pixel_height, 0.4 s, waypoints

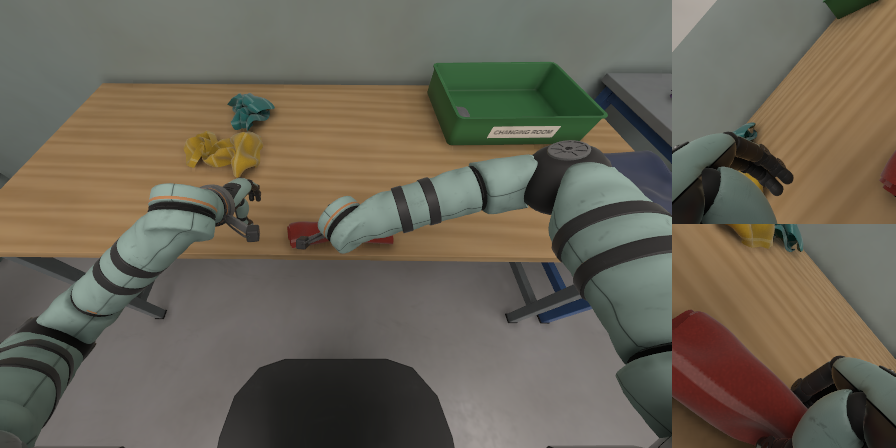R -1 515 316, 0 100 0, -6 0 100, 8, tips 14 26 104, 18 47 105, 3 48 105. L -174 425 314, 1 98 17, -9 17 -98, 44, tips 13 -11 104, 18 -68 105, 3 -68 106. Base. Head 0 48. Camera 533, 0 84 55, 100 0 0

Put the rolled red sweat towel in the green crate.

R335228030500500500492t500505499i499496499m500497499 L252208107499500500500t500500500m500500500 B500500500 E500500
